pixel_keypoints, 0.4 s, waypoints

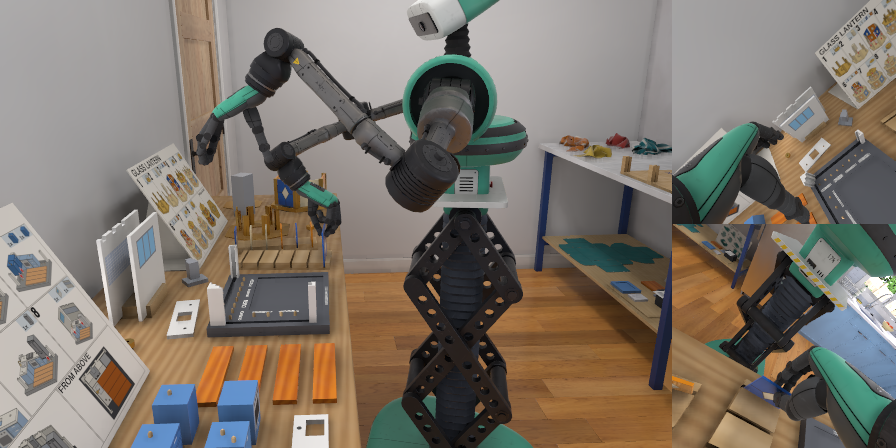R -29 18 1381, 2 96 29, 100 0 -6, 1, tips 15 37 124, 24 52 125, 6 53 124, -10 40 66, -21 39 59. L -186 -128 1024, 3 96 29, 100 0 -10, 96, tips 15 12 123, 21 -106 124, 4 -106 125, -13 -107 122, -28 -104 102. Base. Camera 513, -2 -96 -30

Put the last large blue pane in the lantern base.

R487430496485499496490499496t502519493i498491496m499491496r500500496l501501495 B500500500
